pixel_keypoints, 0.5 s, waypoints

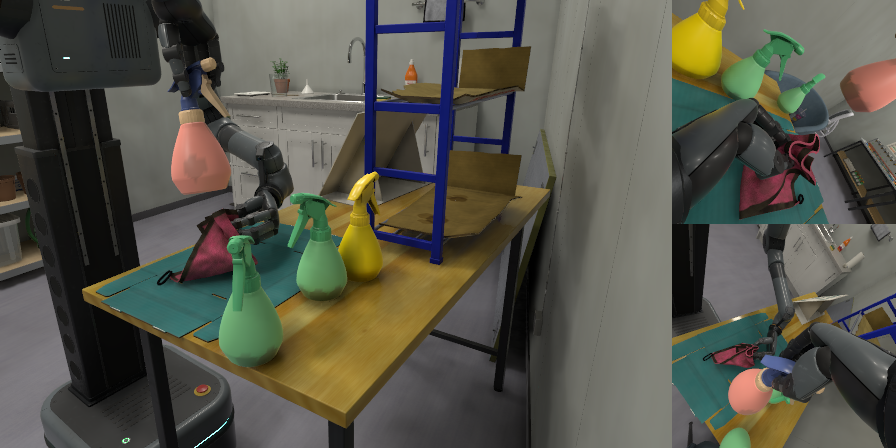R -227 -213 739, 9 98 17, 23 -19 95, 11, tips 16 30 123, 25 58 125, 6 56 124, -13 52 121. L -202 6 931, -70 40 -59, -71 -40 58, 2, tips 14 -29 123, 23 -47 124, 6 -48 125, -12 -45 120. Base. Camera 413, -1 -94 -34

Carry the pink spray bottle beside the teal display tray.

R334222507341342542346339527t504535484i498479491m500490495r500495498 L444469500395501498400506502t505483496i499509496m500505497r500500500 B500500500
